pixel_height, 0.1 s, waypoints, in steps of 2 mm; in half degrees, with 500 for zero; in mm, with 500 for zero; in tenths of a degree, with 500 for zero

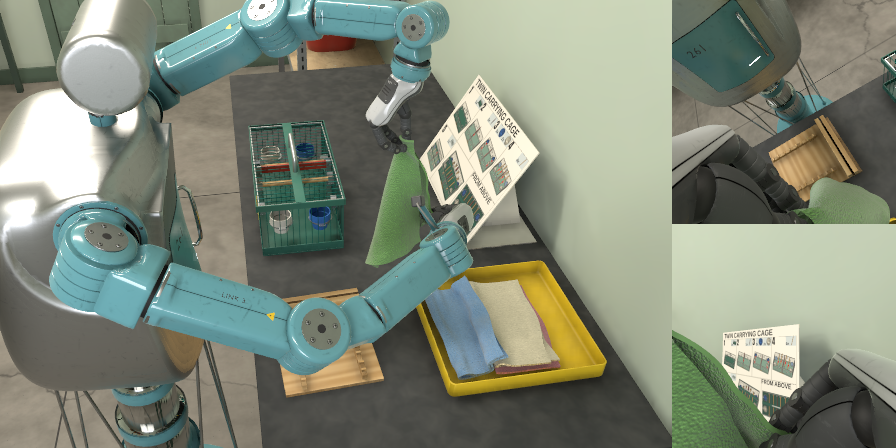R 178 768 1047, -43 46 77, 87 -1 49, 0, tips 16 38 126, 22 49 125, 3 48 126. L 113 610 1053, 37 91 20, 83 -42 36, 0, tips 15 -37 125, 22 -49 125, 4 -50 125. Base. Camera 1855, 0 60 80, 100 1 0

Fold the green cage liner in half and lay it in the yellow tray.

R433215544499501500500t504539480i496476487m503488493 L402142621512523491500t505462480i495525487m501513493 B500499500
